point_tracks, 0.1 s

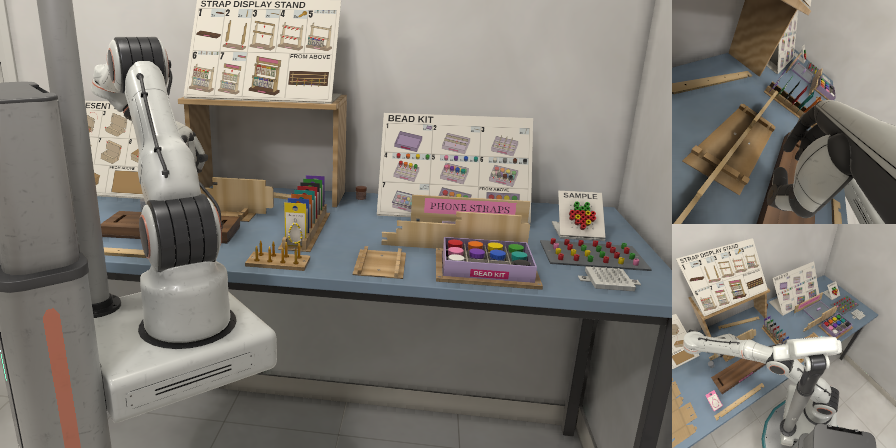R -414 -123 1591, 6 94 34, 99 -1 -13, 16, tips 24 40 155, 25 93 157, 9 62 105, -14 57 94, -30 56 84. Base. Camera 543, 1 -94 -34
0: (172.5, 132.1, 1.550)
1: (172.8, 176.9, 1.593)
2: (185.8, 176.6, 1.589)
3: (0.024, 0.040, 0.155)
4: (0.025, 0.093, 0.157)
5: (0.009, 0.062, 0.105)
6: (-0.014, 0.057, 0.094)
7: (-0.030, 0.056, 0.084)
base: (0.000, 0.000, 0.000)

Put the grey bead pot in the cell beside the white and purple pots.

0: (157.1, 134.0, 1.574)
1: (157.1, 178.1, 1.618)
2: (170.1, 177.9, 1.614)
3: (0.024, 0.039, 0.155)
